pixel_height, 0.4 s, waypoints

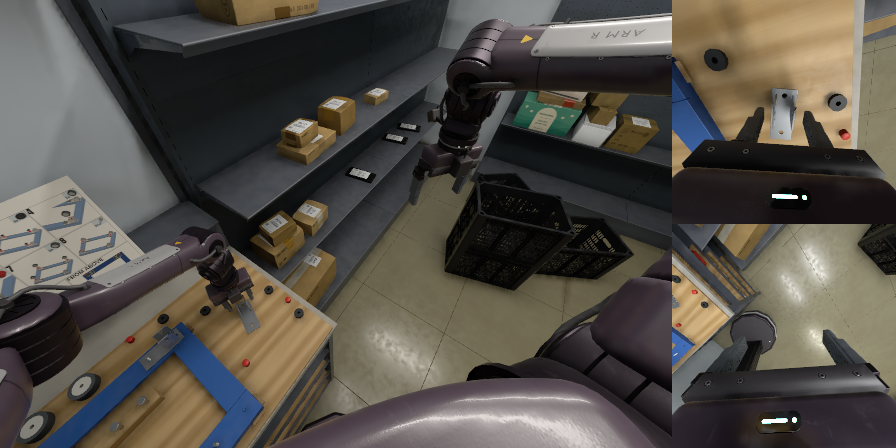R 232 378 442, 0 100 0, 94 0 34, 110. L -294 723 339, 0 100 0, 82 0 57, 56. Base. Camera 792, 0 74 67, 100 0 0

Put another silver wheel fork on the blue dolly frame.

R435192415 L241303051500500500500 B500500500
